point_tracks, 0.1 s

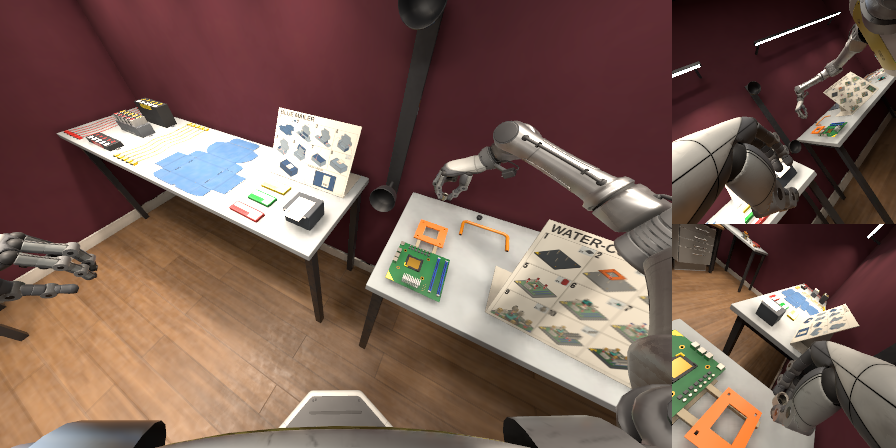R 364 -96 745, -2 68 74, -90 -33 28, 11, tips 16 36 134, 25 63 136, 7 63 135, -11 47 60. L -449 96 387, 43 42 80, -72 70 2, 29, tips 15 -28 134, 26 -73 135, 7 -74 135, -11 -44 71. Base. Camera 1458, 0 -68 -73
0: (459.7, 162.5, 0.657)
1: (449.2, 195.5, 0.741)
2: (439.6, 192.8, 0.750)
3: (0.016, 0.036, 0.134)
4: (0.025, 0.063, 0.136)
5: (0.007, 0.063, 0.135)
6: (-0.011, 0.047, 0.060)
10: (-50.6, 258.3, 0.291)
11: (65.3, 288.3, 0.387)
12: (84.8, 268.7, 0.386)
13: (0.015, -0.028, 0.134)
14: (0.026, -0.073, 0.135)
15: (0.007, -0.074, 0.135)
16: (-0.011, -0.044, 0.071)
base: (0.000, 0.000, 0.000)

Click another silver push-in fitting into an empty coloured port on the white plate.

0: (459.4, 162.3, 0.656)
1: (447.2, 194.9, 0.742)
2: (441.0, 193.1, 0.747)
3: (0.016, 0.048, 0.130)
4: (0.024, 0.056, 0.133)
5: (0.006, 0.058, 0.133)
10: (-52.0, 258.7, 0.291)
11: (64.2, 288.7, 0.387)
12: (83.9, 268.9, 0.386)
14: (0.026, -0.073, 0.136)
15: (0.007, -0.074, 0.136)
base: (0.001, -0.005, -0.006)
